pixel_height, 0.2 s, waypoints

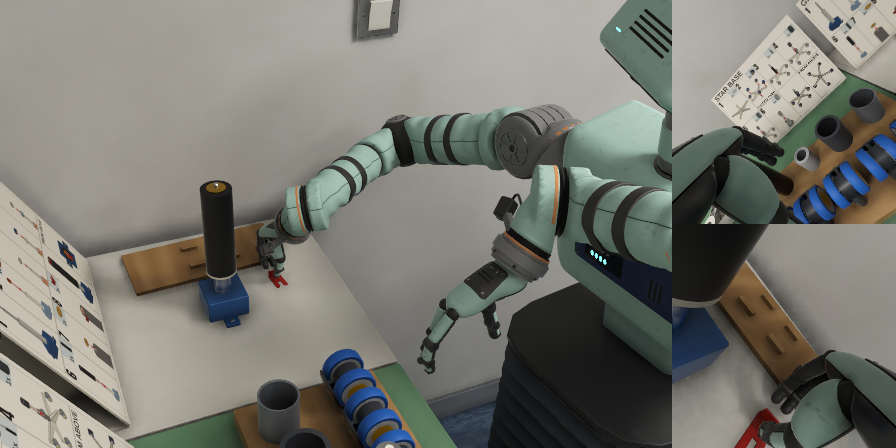R -91 852 1113, 0 100 0, -56 0 83, 18, tips 13 24 104, 18 55 105, 3 55 105. L 162 618 666, 0 100 0, 87 0 50, 81, tips 13 10 103, 18 -89 104, 3 -89 105. Base. Camera 873, 2 56 83, 100 -3 0

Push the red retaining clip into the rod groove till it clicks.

R272257041500461500501t500500500i500500500m500500500 L460344255500500500500
